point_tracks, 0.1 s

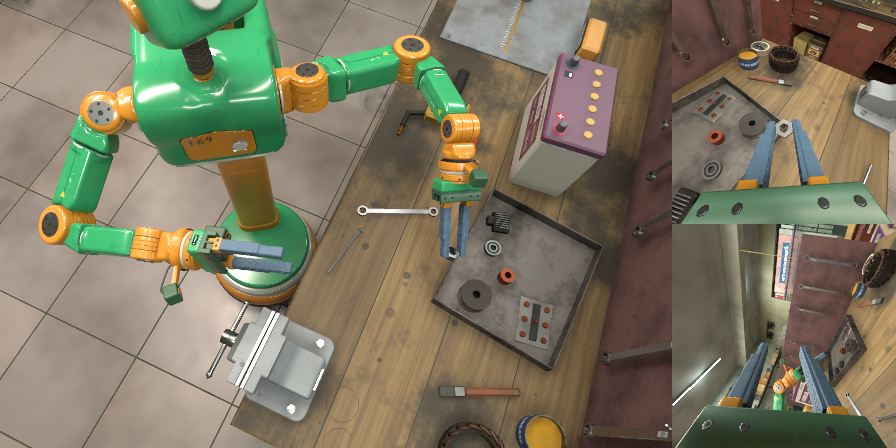R -87 57 715, 98 10 -20, 12 49 86, 46. L 223 50 874, 1 96 26, -96 8 -26, 24. Camera 964, 4 -39 -92
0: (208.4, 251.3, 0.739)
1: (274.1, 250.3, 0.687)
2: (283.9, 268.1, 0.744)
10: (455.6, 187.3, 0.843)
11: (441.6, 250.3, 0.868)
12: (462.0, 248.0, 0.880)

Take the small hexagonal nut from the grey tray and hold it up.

0: (215.2, 256.4, 0.750)
1: (276.6, 255.3, 0.691)
2: (289.5, 267.9, 0.746)
10: (441.0, 182.9, 0.822)
11: (425.6, 247.4, 0.837)
12: (435.5, 248.2, 0.843)
